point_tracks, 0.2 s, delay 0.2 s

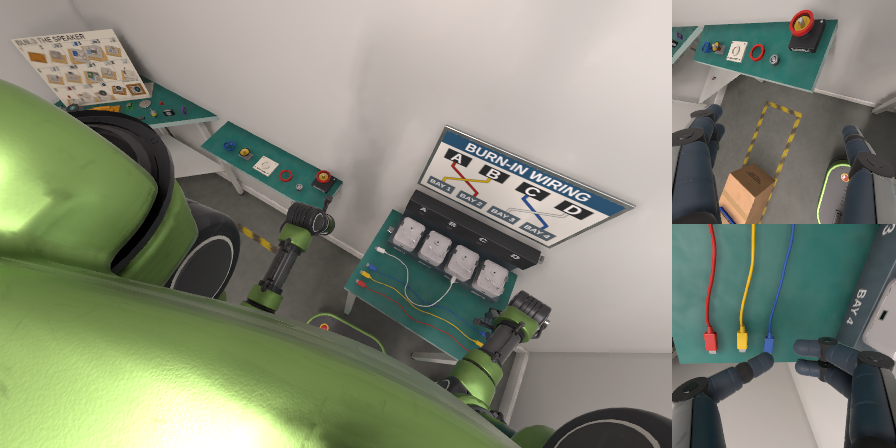R 499 343 880, 15 26 95, 30 -93 21, 19, tips 0 -19 129, 12 17 130, -12 18 131. L -81 -27 915, -28 -19 94, 85 41 34, 126, tips 0 75 145, 12 -74 147, -12 -74 147. Base. Camera 998, 0 -43 -90
0: (503.6, 332.0, 0.765)
1: (486.0, 333.5, 0.876)
2: (488.1, 321.4, 0.884)
3: (0.000, -0.019, 0.129)
4: (0.012, 0.017, 0.130)
5: (-0.012, 0.018, 0.131)
10: (319.3, 221.5, 0.802)
11: (329.6, 223.8, 0.940)
12: (291.9, 206.0, 0.891)
13: (0.000, 0.075, 0.145)
14: (0.012, -0.074, 0.147)
15: (-0.012, -0.074, 0.147)
base: (0.000, 0.000, 0.000)

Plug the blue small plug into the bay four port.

0: (505.1, 332.5, 0.774)
1: (485.8, 337.9, 0.880)
2: (489.0, 326.3, 0.891)
10: (319.4, 221.5, 0.803)
11: (329.7, 223.8, 0.940)
12: (292.0, 206.0, 0.891)
